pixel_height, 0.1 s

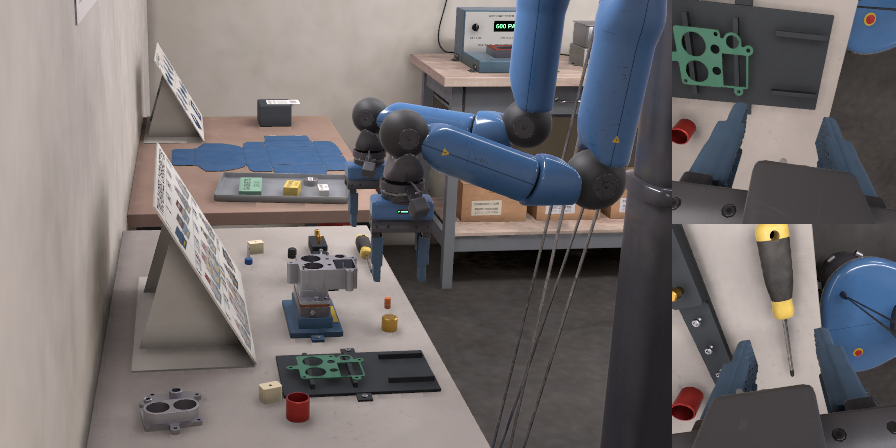R 80 655 2146, 0 100 0, 99 0 15, 50. L 111 568 1579, 0 100 0, 100 0 5, 60. Base. Camera 746, 1 30 96, 100 -2 0

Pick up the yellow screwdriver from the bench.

R367219089500502500500 L398271178 B500500500
